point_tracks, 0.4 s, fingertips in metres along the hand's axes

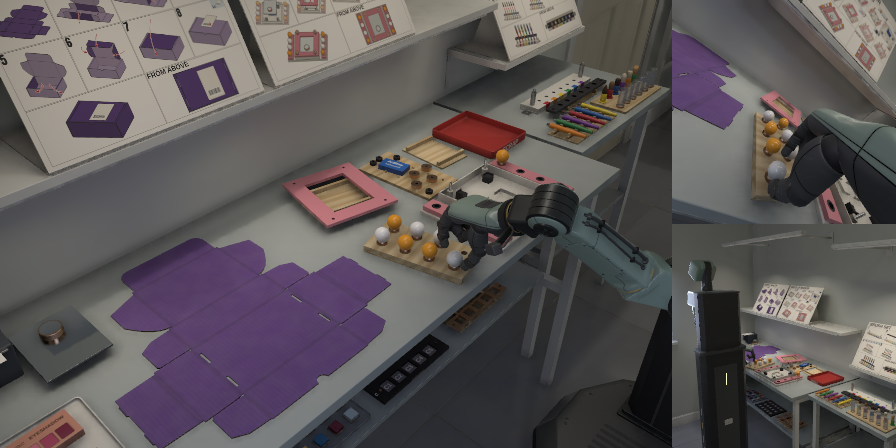R 234 54 1269, -13 66 74, -55 -67 50, 26, tips 19 25 149, 20 87 150, 8 52 89, -13 48 79. Base. Camera 1623, -2 -82 -57
0: (472.5, 209.0, 1.180)
1: (462.3, 258.7, 1.257)
2: (447.2, 242.7, 1.280)
3 thumb: (0.019, 0.025, 0.149)
4 index: (0.020, 0.087, 0.150)
5 middle: (0.008, 0.052, 0.089)
6 ring: (-0.013, 0.048, 0.079)
base: (0.000, 0.000, 0.000)

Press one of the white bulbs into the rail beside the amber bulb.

0: (472.4, 213.3, 1.185)
1: (462.1, 262.5, 1.263)
2: (447.1, 246.4, 1.285)
4 index: (0.020, 0.086, 0.150)
5 middle: (0.008, 0.053, 0.089)
